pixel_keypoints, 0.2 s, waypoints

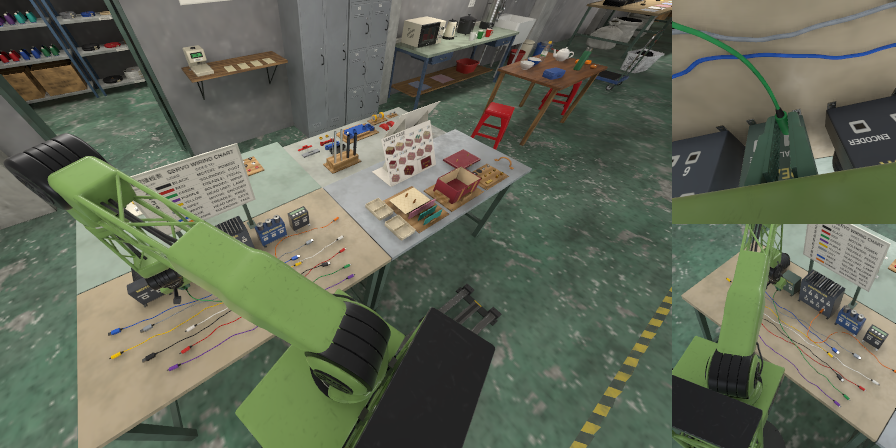R -660 275 1109, -19 41 89, -81 44 -38, 12. Base. Camera 1062, 0 -66 -75

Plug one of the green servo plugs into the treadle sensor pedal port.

R339579512352586508347590513 B500500500
